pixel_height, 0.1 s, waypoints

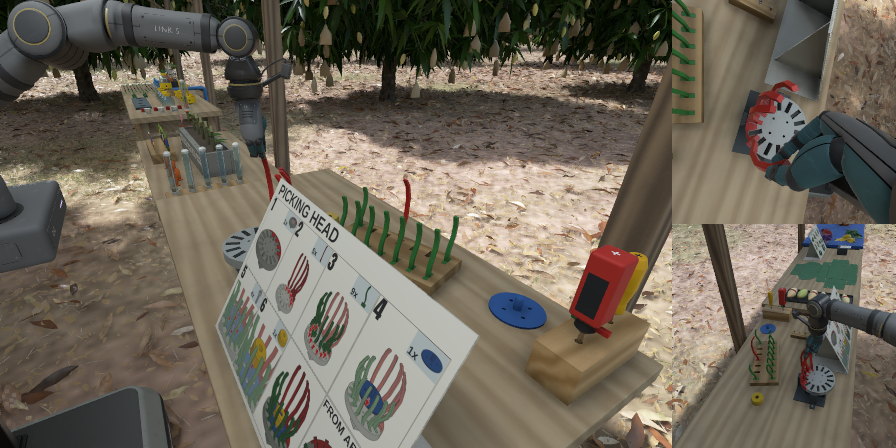R -156 216 747, 2 80 60, -1 60 -80, 0, tips 13 31 105, 14 46 106, 5 37 56. Base. Camera 479, 0 46 89, 100 0 0

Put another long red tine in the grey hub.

R261151262t501505499i501495498m500500500 B500500500
